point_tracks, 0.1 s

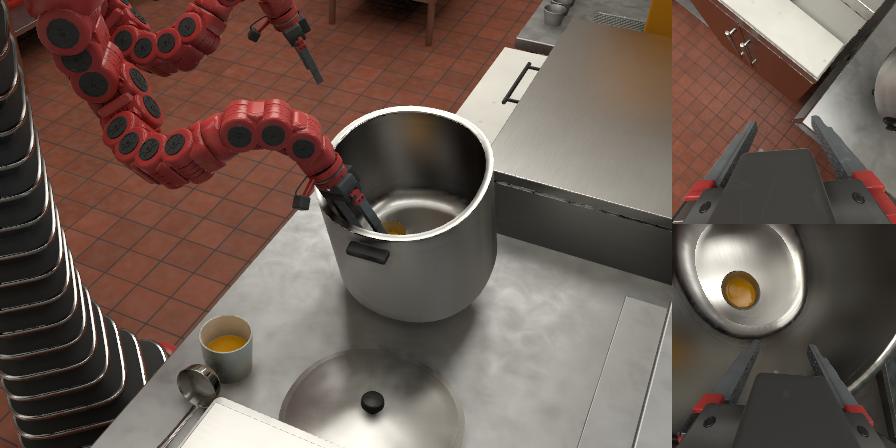R 64 13 1583, 52 70 49, 57 14 -81, 70. L -55 -367 1998, 42 69 60, 30 52 -80, 80. Camera 1227, 1 -78 -63
0: (335.8, 184.0, 1.524)
1: (354.6, 226.5, 1.619)
2: (382.9, 233.5, 1.546)
10: (289.7, 28.4, 1.926)
11: (318.1, 77.6, 1.958)
12: (306.5, 62.2, 2.038)

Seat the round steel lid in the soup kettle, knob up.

0: (318.4, 198.3, 1.518)
1: (341.8, 239.2, 1.612)
2: (364.7, 250.0, 1.534)
10: (288.7, 27.8, 1.927)
11: (317.2, 76.9, 1.958)
12: (305.7, 61.6, 2.039)
